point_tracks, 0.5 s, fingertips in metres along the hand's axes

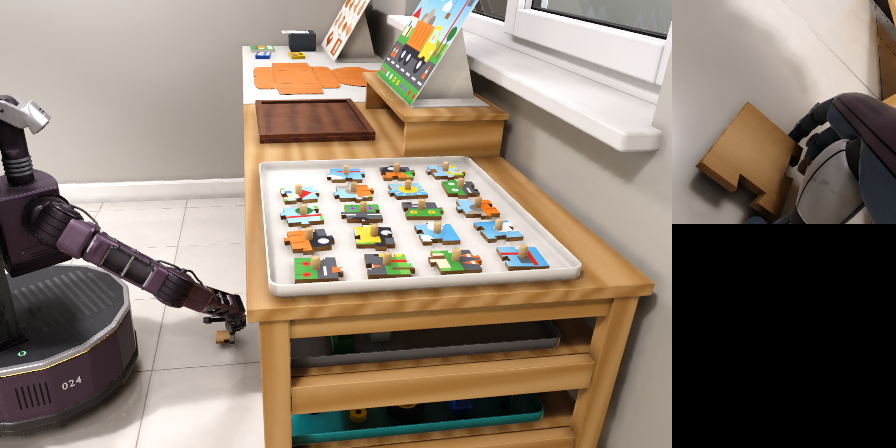R -333 363 1881, -2 90 43, -13 -43 90, 43, tips 13 1 100, 13 77 101, 5 37 62, -8 34 55, -18 33 50. Base. Camera 1161, 2 -90 -43
0: (229.3, 304.5, 1.830)
1: (231.0, 342.0, 1.853)
2: (231.6, 330.2, 1.909)
3 thumb: (0.013, 0.001, 0.100)
4 index: (0.013, 0.077, 0.101)
5 middle: (0.005, 0.037, 0.062)
6 ring: (-0.008, 0.034, 0.055)
7 little: (-0.018, 0.033, 0.050)
base: (0.000, 0.000, 0.000)

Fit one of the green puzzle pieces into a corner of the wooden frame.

0: (229.3, 304.7, 1.830)
1: (231.1, 341.5, 1.856)
2: (231.6, 331.1, 1.906)
3 thumb: (0.013, 0.007, 0.093)
4 index: (0.013, 0.072, 0.093)
6 ring: (-0.008, 0.033, 0.055)
7 little: (-0.017, 0.033, 0.050)
